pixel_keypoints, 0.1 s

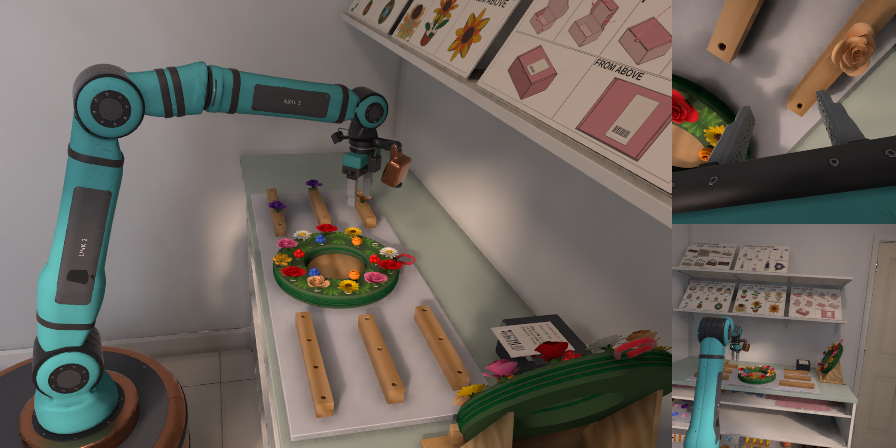R 58 -69 1365, -5 89 45, 51 -37 78, 66. Base. Camera 1499, 4 -89 -46

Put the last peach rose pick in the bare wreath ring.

R527378537517453537532437535 B500500500
